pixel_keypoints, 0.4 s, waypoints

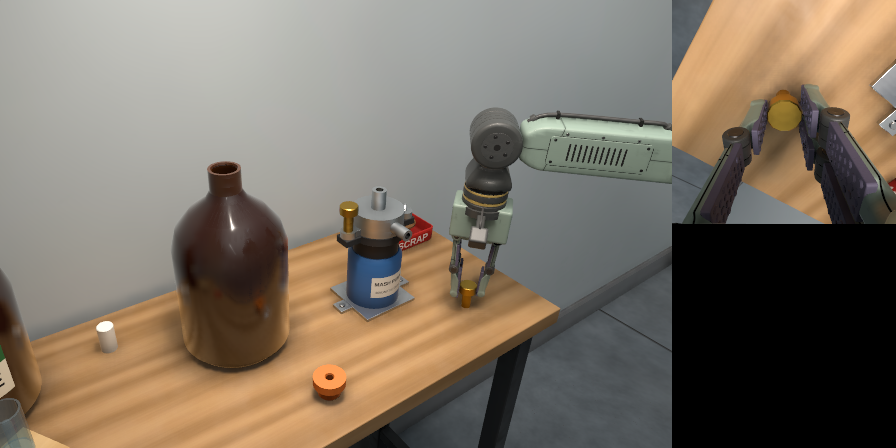R 212 93 915, -3 86 51, -96 -17 23, 27. Base. Camera 584, 3 -86 -51

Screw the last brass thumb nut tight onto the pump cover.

R643485498638585502626581495
